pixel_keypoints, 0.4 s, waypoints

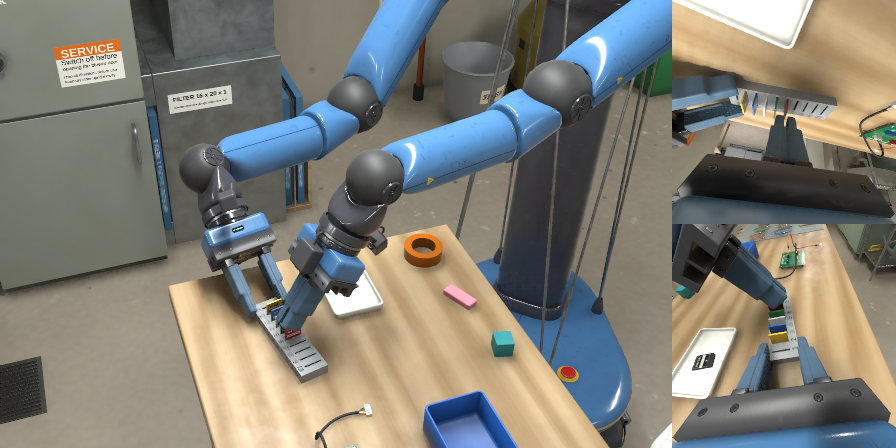R -101 110 1202, 43 87 -26, -86 31 -40, 39. L -60 126 1130, -49 82 29, 51 54 -67, 4. Camera 1707, 1 -78 -62

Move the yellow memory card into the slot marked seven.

R396507500443607499414624503 L491499518448613511439595513
